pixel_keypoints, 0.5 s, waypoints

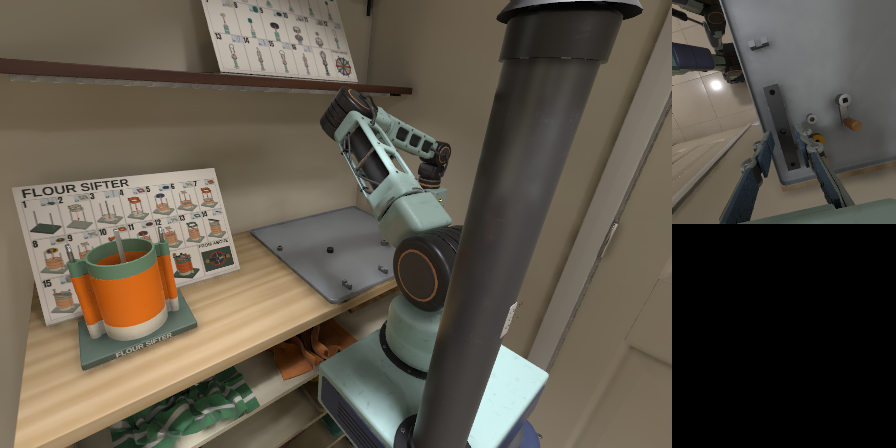R 263 54 996, -6 91 40, -62 -35 70, 37. Base. Camera 499, 6 -91 -40

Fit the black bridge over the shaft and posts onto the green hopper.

R586483510587540510573530510 B500500500
